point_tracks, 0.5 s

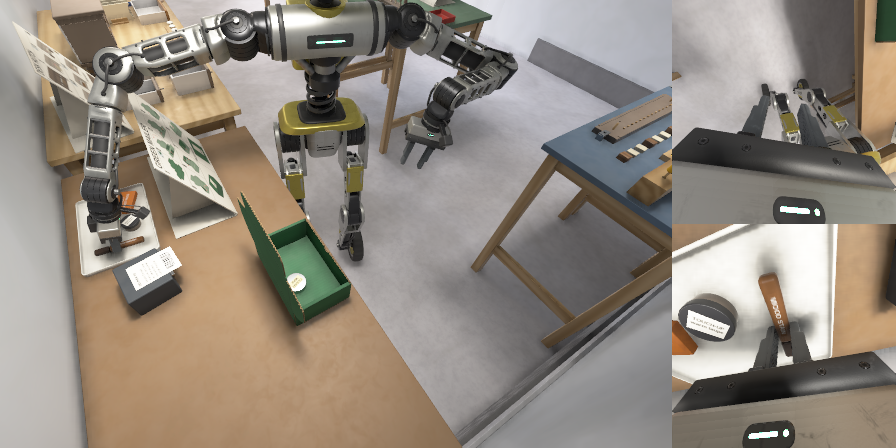R -627 59 929, -26 68 69, 43 72 -55, 18. L 218 -179 932, -26 64 72, -96 -23 -15, 41. Base. Camera 806, 3 -62 -79
0: (106.3, 214.3, 0.847)
1: (115.2, 238.6, 0.940)
2: (115.9, 248.6, 0.919)
10: (431.0, 124.7, 0.845)
11: (401.2, 157.9, 0.927)
12: (420.9, 163.3, 0.936)
base: (0.000, 0.000, 0.000)

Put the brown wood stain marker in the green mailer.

0: (87.6, 196.7, 0.728)
1: (113.1, 225.7, 0.828)
2: (113.6, 231.6, 0.818)
